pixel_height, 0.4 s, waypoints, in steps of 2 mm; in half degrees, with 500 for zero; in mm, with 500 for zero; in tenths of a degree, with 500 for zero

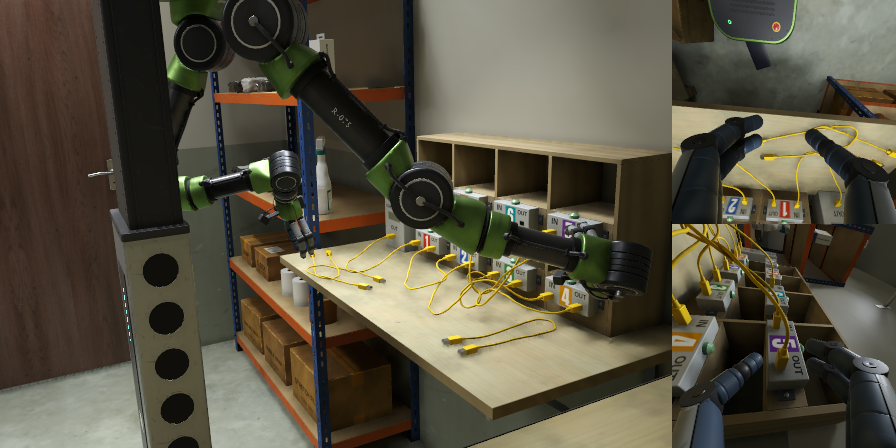R 465 342 1146, 1 -18 98, -19 -97 -17, 47, tips 0 -32 146, 12 31 146, -12 31 146. L -109 419 1496, 23 97 10, -42 1 91, 46, tips 0 32 146, 12 -31 147, -12 -31 146. Base. Camera 1402, -1 23 97, 100 5 0

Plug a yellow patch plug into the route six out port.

R573232547498503500499t500500500i500500500m500500500 L301247492500500500501i500500500m500499500
